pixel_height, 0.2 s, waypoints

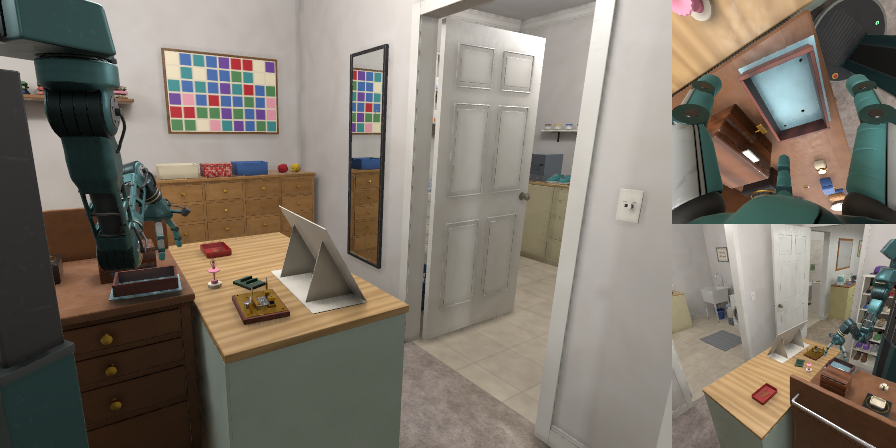R -551 354 1165, -5 100 -2, -45 -4 -89, 148, tips 0 -85 152, 73 42 153, -73 42 153. Base. Camera 545, 0 23 97, 100 -1 0

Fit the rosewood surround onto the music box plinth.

R145251181502475497500t500501500i500500500m500500500 B500500500
